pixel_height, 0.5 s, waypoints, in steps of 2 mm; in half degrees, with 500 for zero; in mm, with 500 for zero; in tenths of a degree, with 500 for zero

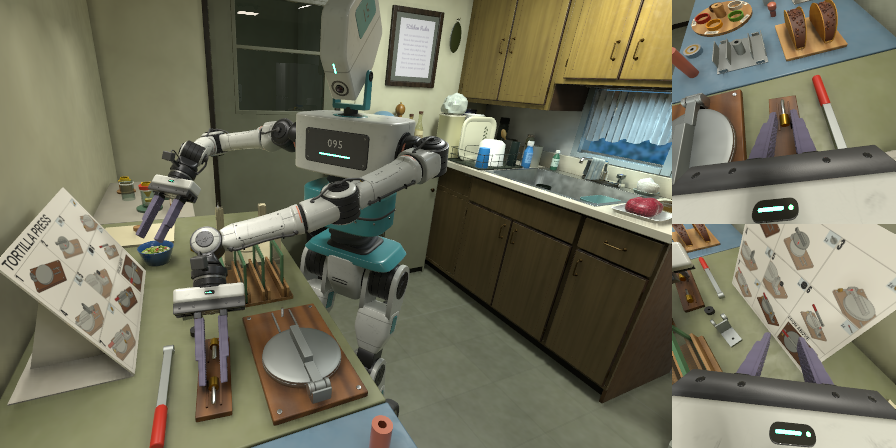R -463 403 868, -25 71 -66, -94 0 35, 50. L -195 515 508, 20 71 -68, -96 0 -28, 25. Base. Camera 1398, 2 37 93, 100 -5 0

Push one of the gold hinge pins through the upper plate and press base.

R150234497 L212377442500500500475 B500500500
